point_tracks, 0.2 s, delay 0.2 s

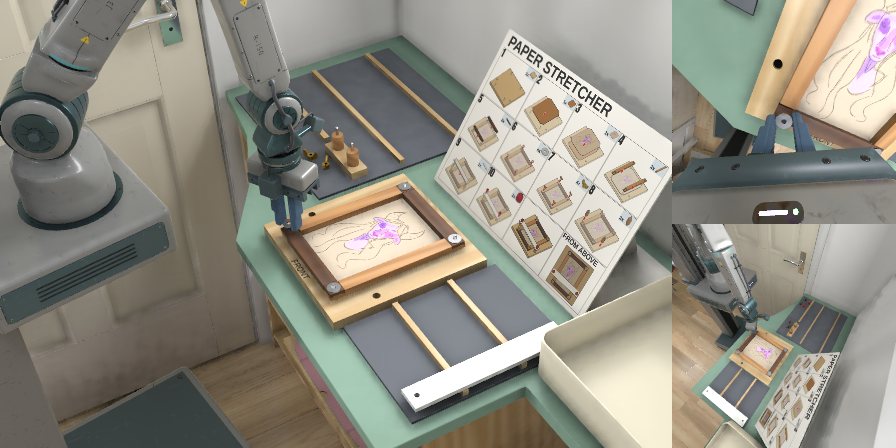R -79 -8 1577, 6 76 64, 84 31 -45, 21. Base. Camera 1065, -7 -76 -64
0: (280.2, 160.5, 1.500)
1: (277.5, 214.7, 1.586)
2: (297.5, 222.2, 1.568)
base: (0.000, 0.000, 0.000)

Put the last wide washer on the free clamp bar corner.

0: (280.8, 166.1, 1.507)
1: (279.0, 220.2, 1.592)
2: (296.9, 226.9, 1.576)
